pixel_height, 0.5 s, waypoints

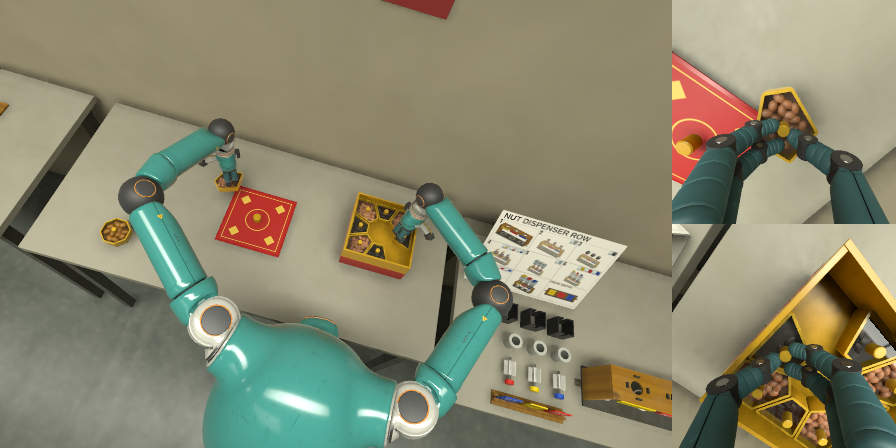R 377 1098 505, 1 100 -2, -84 0 -54, 4, tips 0 -11 146, 12 13 147, -12 7 145. L -193 1131 691, -1 100 1, -35 -1 93, 4, tips 0 11 146, 12 -13 147, -12 -6 145. Base. Camera 1208, 13 89 43, 99 -14 0

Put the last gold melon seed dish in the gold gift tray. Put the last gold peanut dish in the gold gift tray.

R403233107500500500496t500504499i500491497m500501500 L228175077499500500496t500493498i500509496m500502499 B500500500
